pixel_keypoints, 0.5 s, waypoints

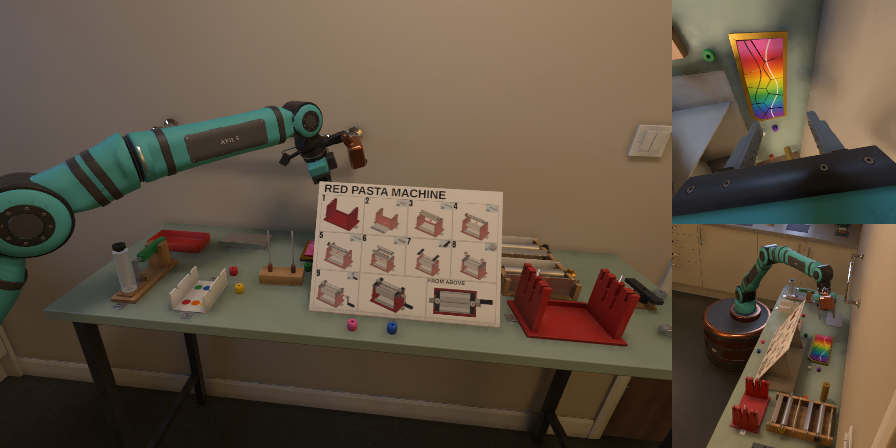R -14 -84 954, 32 75 58, -9 -59 80, 63. Base. Camera 1343, 3 -91 -41

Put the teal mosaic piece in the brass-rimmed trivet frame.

R476382485490452490490428489 B500500500
